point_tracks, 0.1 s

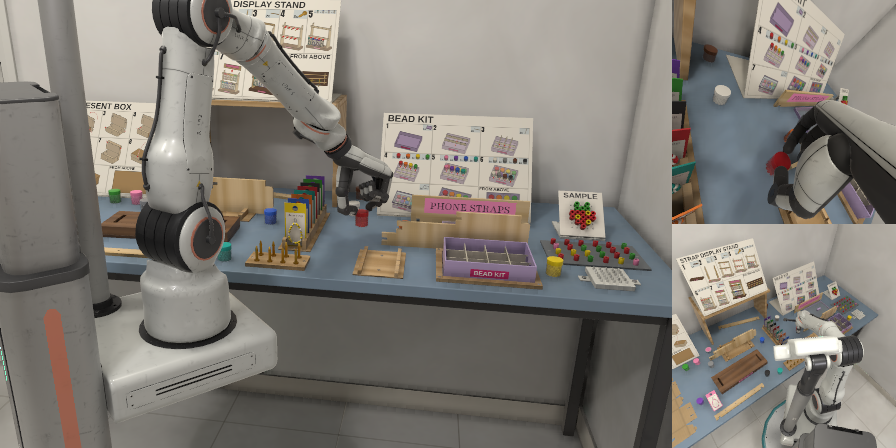R 66 -25 1475, 3 93 36, 84 -22 50, 13, tips 24 42 154, 25 89 156, 9 62 95, -14 58 85, -30 58 77. Base. Camera 543, 1 -94 -34
0: (361.3, 165.8, 1.431)
1: (356.4, 214.2, 1.467)
2: (367.2, 211.4, 1.483)
3: (0.024, 0.042, 0.154)
4: (0.025, 0.089, 0.156)
5: (0.009, 0.062, 0.095)
6: (-0.014, 0.058, 0.085)
7: (-0.030, 0.058, 0.077)
base: (0.000, 0.000, 0.000)

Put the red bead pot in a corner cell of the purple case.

0: (374.6, 154.0, 1.405)
1: (370.4, 203.1, 1.443)
2: (377.5, 201.9, 1.452)
3: (0.024, 0.045, 0.153)
4: (0.025, 0.087, 0.155)
5: (0.009, 0.062, 0.093)
6: (-0.015, 0.059, 0.083)
7: (-0.030, 0.058, 0.075)
